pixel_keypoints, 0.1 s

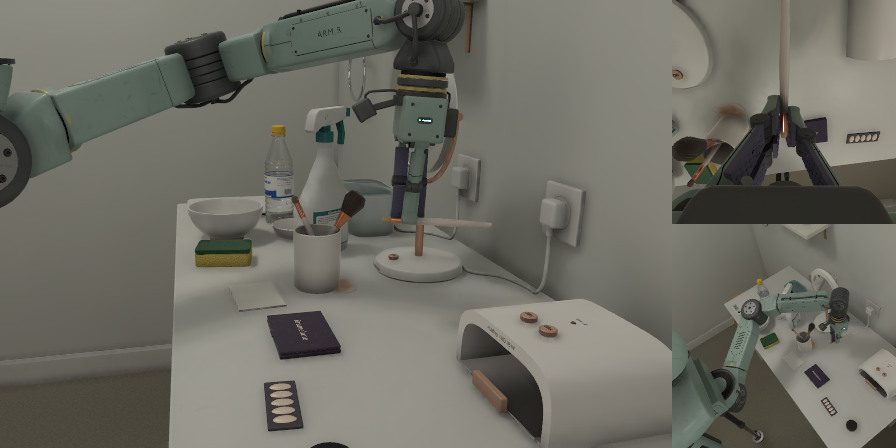R 96 -19 762, -7 97 25, 5 25 -97, 8. Camera 329, 1 -97 -25

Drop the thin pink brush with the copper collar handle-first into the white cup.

R575321498559457487566461499
